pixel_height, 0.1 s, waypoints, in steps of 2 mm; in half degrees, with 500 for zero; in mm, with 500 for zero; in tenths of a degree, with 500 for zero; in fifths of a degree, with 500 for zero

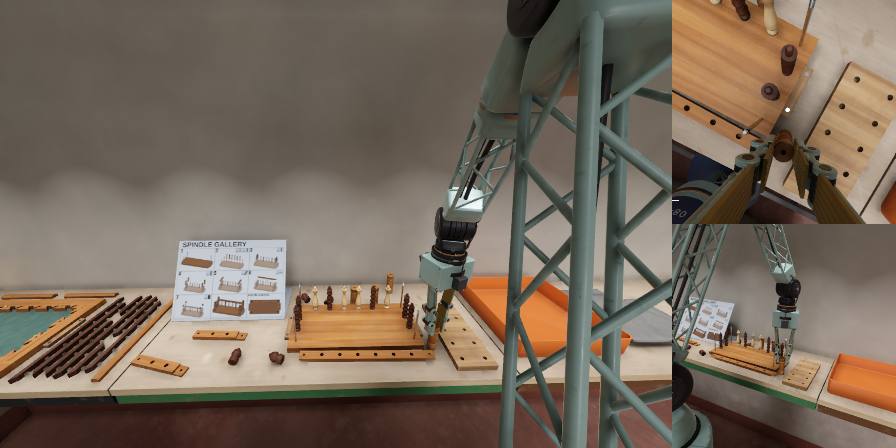R 312 539 555, 0 100 0, 93 0 36, 27. Base. Head -21 20. Camera 1482, 0 34 94, 100 0 0

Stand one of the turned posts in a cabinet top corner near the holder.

R435316486501500499473 B500500500 E502500
